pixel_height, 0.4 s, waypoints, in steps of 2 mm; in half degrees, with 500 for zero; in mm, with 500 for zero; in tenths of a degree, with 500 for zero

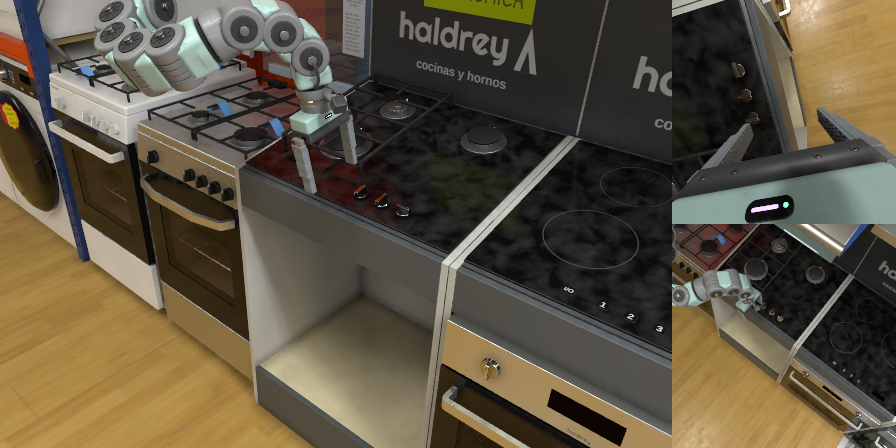R -7 540 1096, 17 98 9, -67 18 -72, 110. Base. Camera 1484, 0 52 86, 100 -1 0

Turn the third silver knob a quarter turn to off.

R330170472500500500500 B531399598
